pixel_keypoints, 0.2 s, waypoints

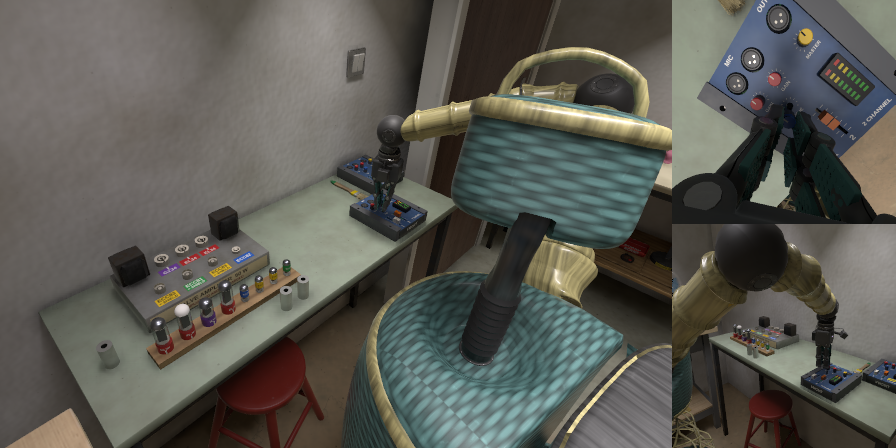R 144 -68 1223, -5 81 58, 92 27 -30, 13. Base. Camera 741, 5 -81 -59

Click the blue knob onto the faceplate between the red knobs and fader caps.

R550414503542465502548467505 B500500500
